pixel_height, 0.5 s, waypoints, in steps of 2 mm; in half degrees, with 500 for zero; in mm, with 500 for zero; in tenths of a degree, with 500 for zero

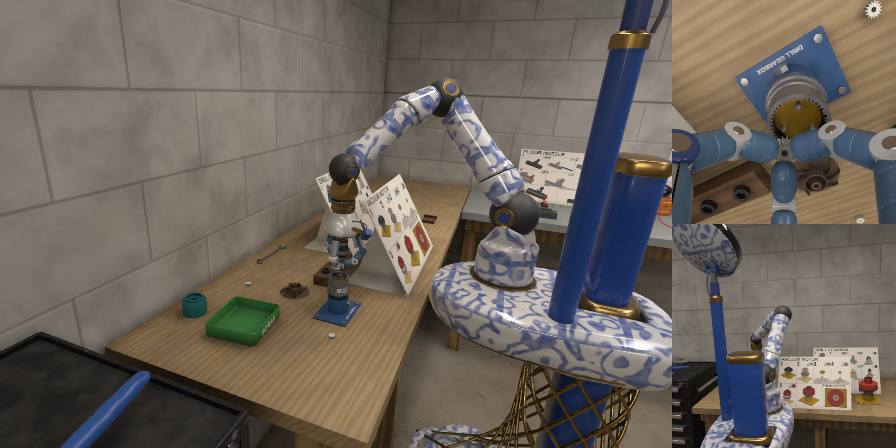R 27 430 923, 1 100 1, -99 1 -13, 11, tips 0 -13 132, 12 7 132, -12 7 132. Base. Camera 1416, 1 32 95, 100 -3 0

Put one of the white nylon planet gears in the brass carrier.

R341268489500500501489t500505497i493496496m506497496 B500500500
